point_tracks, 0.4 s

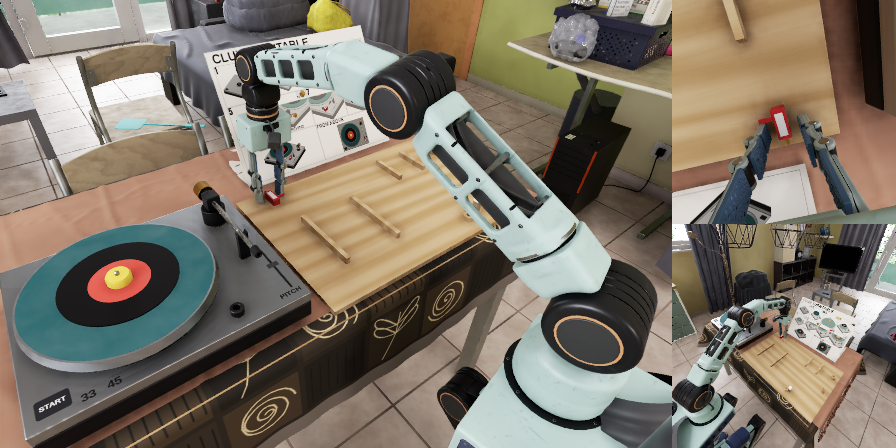R -150 -77 961, -3 77 64, -80 36 -48, 40. Base. Camera 583, 2 -78 -63
0: (264.3, 141.4, 0.885)
1: (279.7, 184.7, 0.975)
2: (256.5, 193.4, 0.946)
base: (0.000, 0.000, 0.000)

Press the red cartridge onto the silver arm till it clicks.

0: (264.3, 141.3, 0.884)
1: (272.1, 187.4, 0.965)
2: (264.3, 190.3, 0.956)
